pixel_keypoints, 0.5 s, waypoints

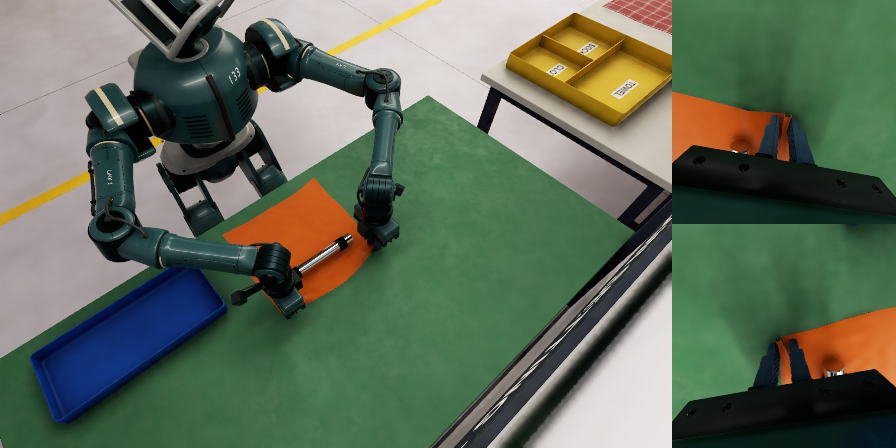R -112 192 941, 3 57 82, -61 -65 46, 15. L 96 48 1035, 3 56 83, 61 65 -46, 14. Base. Camera 1755, -2 -57 -82

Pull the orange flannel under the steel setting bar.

R441585500451625503446616496 L538482500538528502534520497 B500500500
